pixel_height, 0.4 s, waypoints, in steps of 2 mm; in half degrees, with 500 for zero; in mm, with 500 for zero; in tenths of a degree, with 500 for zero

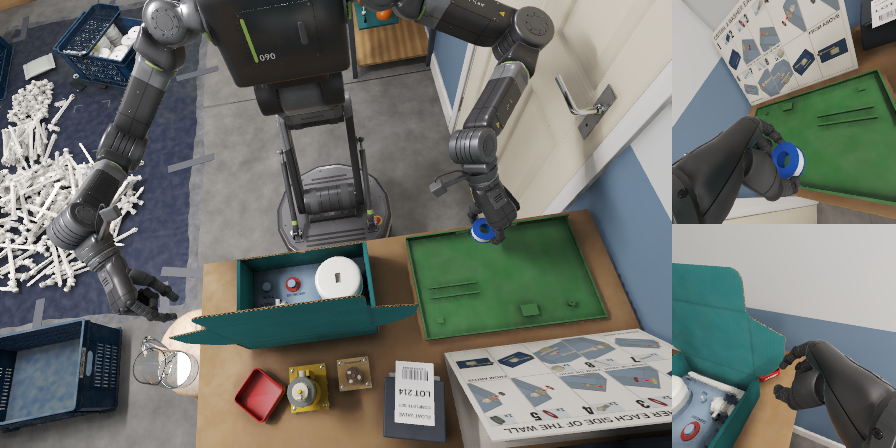R -412 715 179, 60 79 -9, 13 -20 -97, 5, tips 15 38 124, 21 80 126, 5 36 72, -9 33 67, -20 34 62. L 244 831 354, 1 100 0, -59 0 81, 33, tips 15 -15 124, 15 -79 125, 6 -45 62, -10 -43 56, -22 -42 51. Base. Camera 1776, -10 90 42, 99 11 0

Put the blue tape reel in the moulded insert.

R170301530t500500500i500500501m500500500r500500501l501500500 L416236485500531500484t501485498i501515498m500500500r500500500l500500500 B500500500
